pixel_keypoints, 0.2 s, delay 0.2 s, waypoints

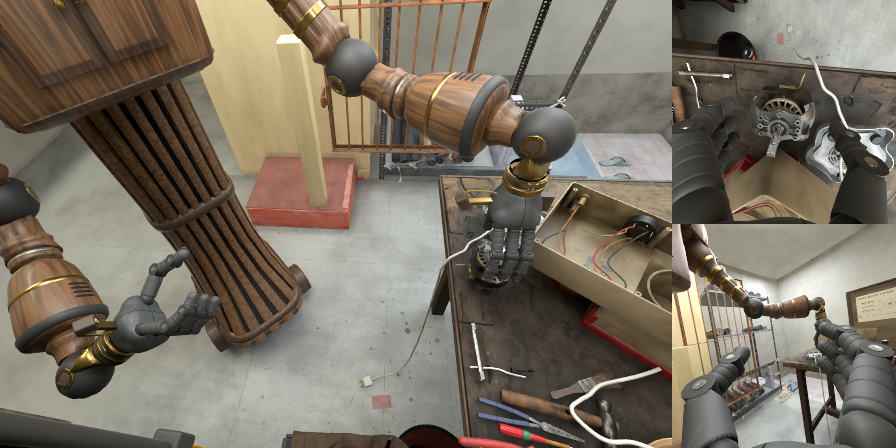R -233 88 510, 75 -66 -5, 56 67 -50, 79, tips 0 -50 145, 23 47 147, 0 47 147, -23 47 147. L 304 44 606, 7 71 70, 14 -70 70, 108, tips 0 63 145, 23 -62 147, 0 -62 147, -23 -62 147. Camera 1370, -8 -62 -78

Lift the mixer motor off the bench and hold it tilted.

R301653499345550496364616501t500500500i500500500m500500500r500500500 L670491561645519553658596554t500500500i500500500m500500500r500500500
